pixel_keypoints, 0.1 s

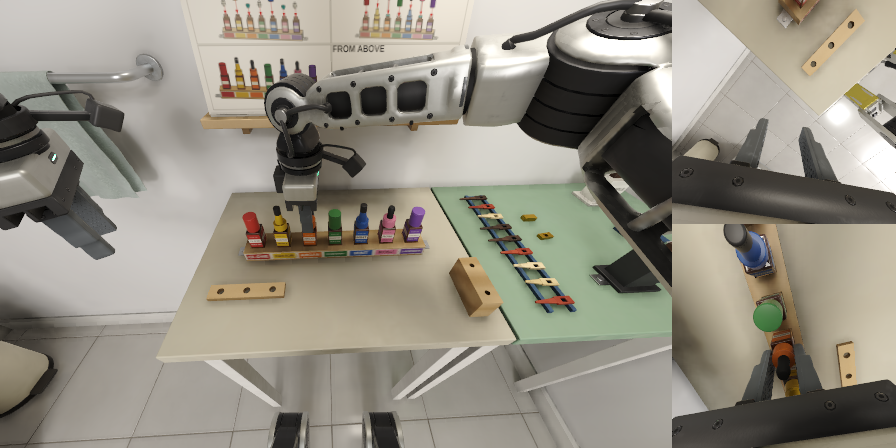R -54 -7 437, -1 71 71, 2 71 -71, 25. L -311 17 296, 0 71 71, 54 59 -60, 39. Base. Head 0 45. Camera 393, 0 -71 -71

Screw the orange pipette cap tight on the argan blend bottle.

R465412500475486489468502513 L172391500264542495268497504 B500500500
